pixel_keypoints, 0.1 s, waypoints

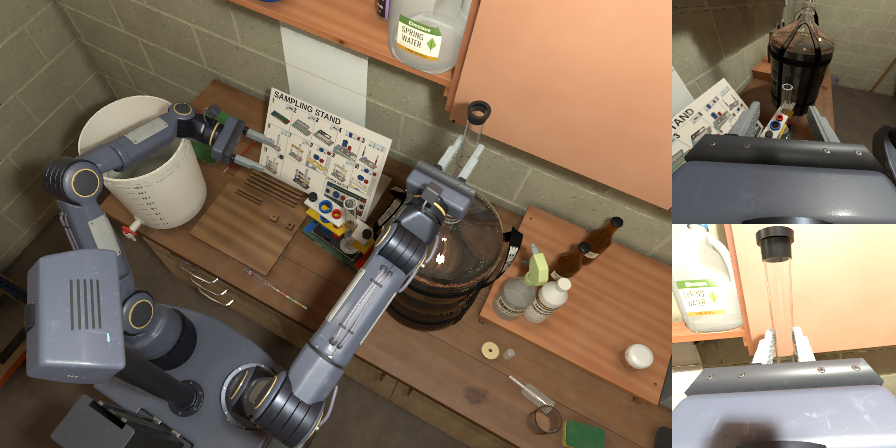R 234 -135 885, 57 -79 22, 81 50 -31, 27. L -184 -178 1288, 92 37 11, -29 85 -43, 69. Base. Camera 1448, -2 -46 -89

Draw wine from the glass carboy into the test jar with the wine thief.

R593492570623414563632422572 L384368500422416500434375500 B500500500
